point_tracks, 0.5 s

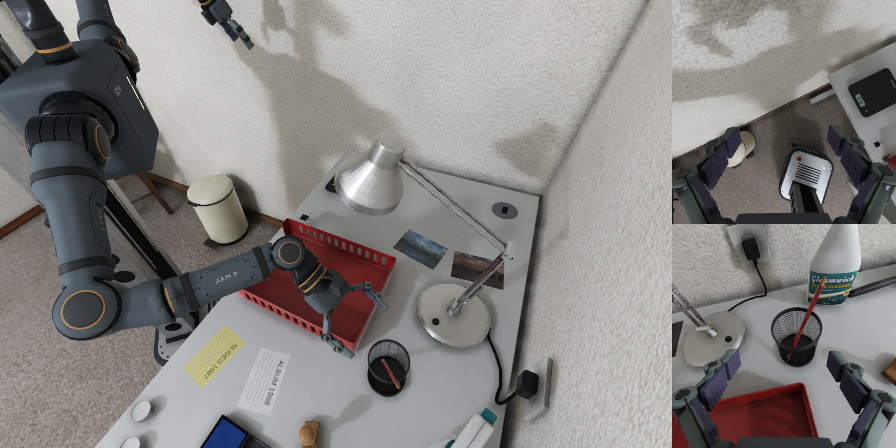R 67 218 643, 71 70 9, -62 68 -40, 106. L -300 -586 1034, 41 41 82, 60 56 -58, 106. Camera 734, -7 -68 -73
0: (325.8, 290.5, 0.631)
1: (385.4, 306.6, 0.668)
2: (349.4, 357.4, 0.618)
10: (216.4, 7.0, 0.936)
11: (251.4, 47.2, 0.998)
12: (234.6, 38.3, 1.071)

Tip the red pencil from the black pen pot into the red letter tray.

0: (347.5, 322.5, 0.636)
1: (403.7, 341.7, 0.672)
2: (369.1, 393.0, 0.610)
10: (216.4, 7.1, 0.936)
11: (251.5, 47.2, 0.998)
12: (234.7, 38.3, 1.071)
